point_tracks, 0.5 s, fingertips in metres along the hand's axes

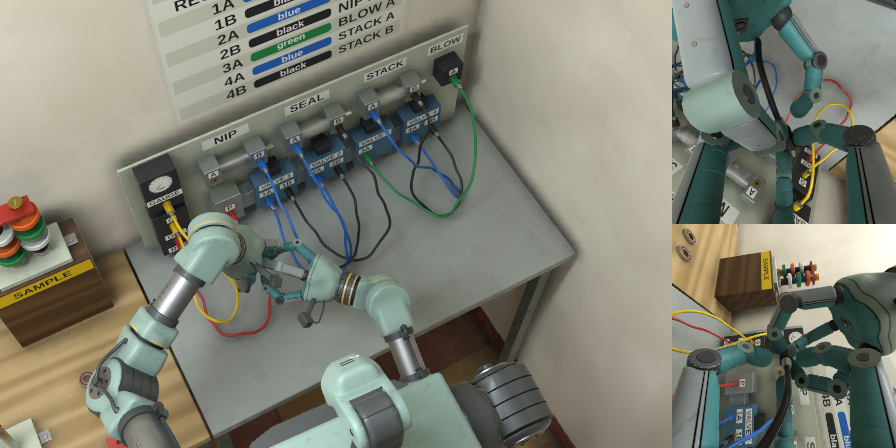R -134 73 1714, -95 -27 17, 18 -90 -39, 30, tips 0 -23 132, 20 11 132, -20 11 132. L -149 65 1725, 21 16 97, -13 98 -13, 13, tips 0 18 131, 12 -7 131, -10 -6 130. Base. Camera 1761, -1 -51 -86
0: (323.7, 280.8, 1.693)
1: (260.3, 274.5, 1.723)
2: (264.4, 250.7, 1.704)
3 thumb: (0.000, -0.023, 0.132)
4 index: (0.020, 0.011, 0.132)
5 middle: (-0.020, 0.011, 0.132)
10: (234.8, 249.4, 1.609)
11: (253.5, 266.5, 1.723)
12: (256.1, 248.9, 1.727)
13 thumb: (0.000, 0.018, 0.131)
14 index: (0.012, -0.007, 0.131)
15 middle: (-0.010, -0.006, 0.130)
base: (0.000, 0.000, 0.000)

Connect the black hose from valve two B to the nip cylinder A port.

0: (323.4, 280.7, 1.693)
1: (260.5, 271.6, 1.721)
2: (263.6, 253.4, 1.706)
3 thumb: (0.000, -0.016, 0.132)
4 index: (0.014, 0.008, 0.132)
5 middle: (-0.014, 0.008, 0.132)
10: (235.1, 249.6, 1.609)
11: (254.3, 263.1, 1.724)
12: (255.8, 252.5, 1.727)
13 thumb: (0.000, 0.010, 0.127)
14 index: (0.012, -0.002, 0.130)
15 middle: (-0.009, 0.000, 0.127)
